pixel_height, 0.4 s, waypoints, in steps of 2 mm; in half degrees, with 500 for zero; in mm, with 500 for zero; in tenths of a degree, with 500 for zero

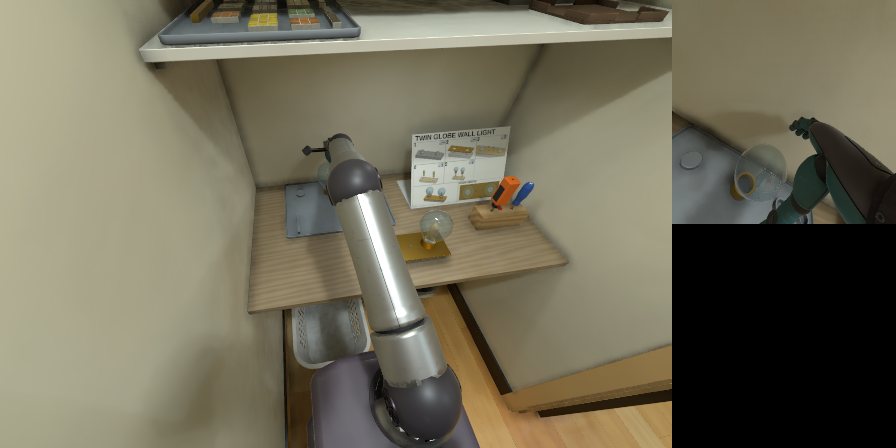R -26 590 841, -5 96 26, -14 -26 95, 96, tips 15 -27 114, 21 121 114, 4 122 116, -12 122 112, -28 117 92. Base. Camera 1613, 0 75 66, 100 0 0

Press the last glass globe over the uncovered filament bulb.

R326162507498499499500t499499500i500500501m500500500r500500500l500501500 B500500500
